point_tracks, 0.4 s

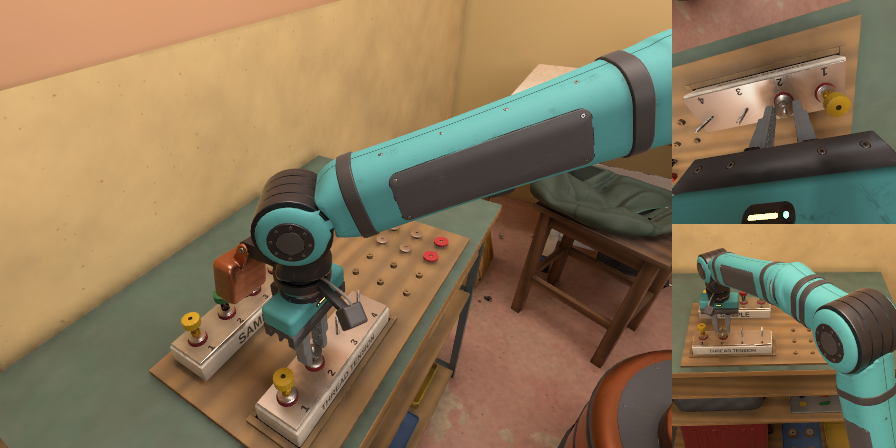R -34 173 563, 5 81 59, -56 51 -66, 25. Camera 1279, -4 -81 -59
0: (303.2, 284.9, 0.493)
1: (320.4, 334.9, 0.578)
2: (301.4, 357.6, 0.549)

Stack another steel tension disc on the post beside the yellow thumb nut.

0: (304.9, 292.5, 0.501)
1: (316.5, 346.8, 0.578)
2: (308.2, 356.9, 0.565)
